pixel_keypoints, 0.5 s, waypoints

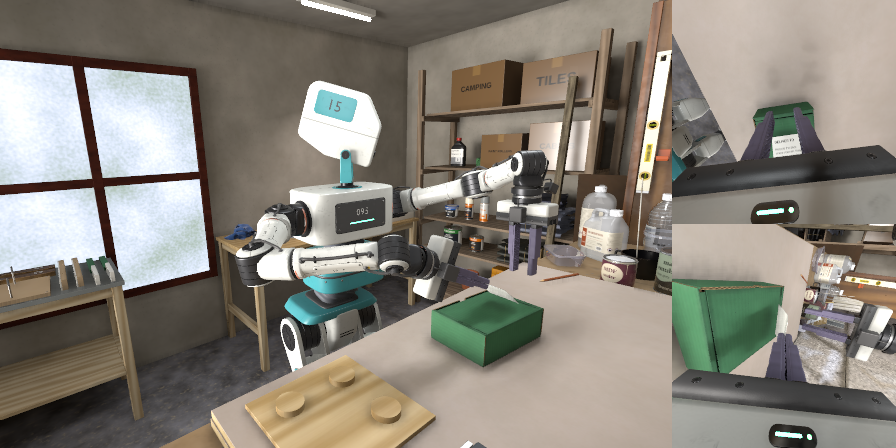R 332 133 815, 85 29 44, 32 -95 0, 0. L 469 110 896, 5 98 19, 53 14 -84, 35. Base. Camera 502, -3 -98 -22

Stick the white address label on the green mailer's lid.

R601595505638615504640607504 L681503492
